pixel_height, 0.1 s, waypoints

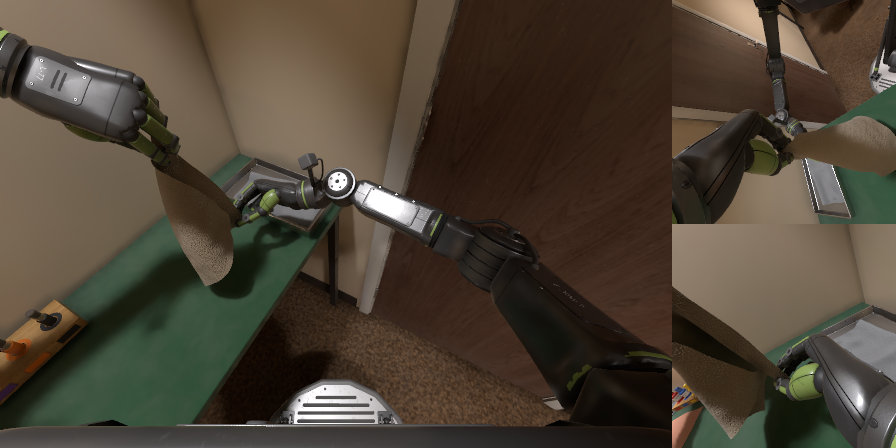R -200 432 352, -73 35 -58, -62 -1 78, 3, tips 15 38 125, 24 56 126, 6 56 125, -10 40 66, -21 39 60. L -241 233 306, 10 89 45, -98 0 22, 0, tips 15 -41 124, 25 -50 126, 6 -51 125, -10 -43 56, -22 -42 51. Base. Head 0 52. Camera 553, 0 79 62, 100 0 0

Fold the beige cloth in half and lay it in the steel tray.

R238217121500500500497t500503500i500497500m500497500r500500500l500500500 L160152321501500500500t502489495i498507497m499506497r500500500l500500500 B500500500 E495497
